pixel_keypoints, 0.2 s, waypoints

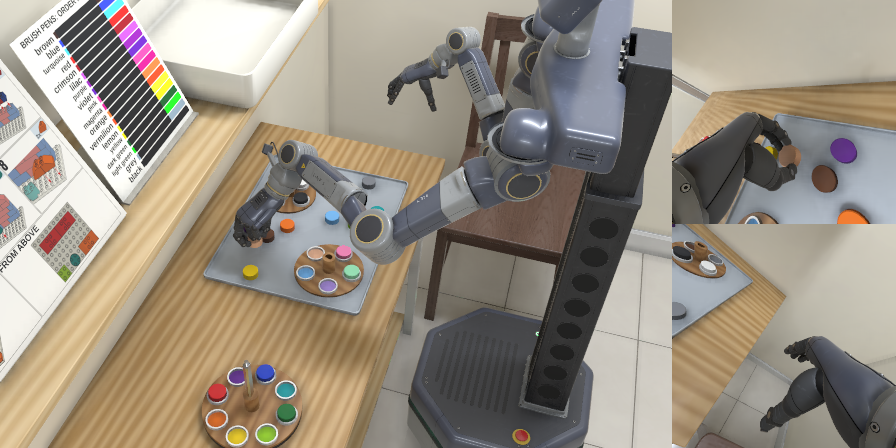R 207 -328 2116, 0 72 69, -95 -22 22, 96, tips 15 -12 123, 21 106 124, 4 106 125, -13 107 122, -28 104 102. L -192 29 1835, -1 72 70, 86 -35 37, 27, tips 15 -26 124, 23 -68 125, 6 -68 125, -10 -41 57, -21 -41 53. Base. Camera 1357, 0 -72 -70

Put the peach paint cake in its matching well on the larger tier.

R578263500 L434463498444516495430521500t501489498i500506499m500506498r500500500l500500499 B500500500
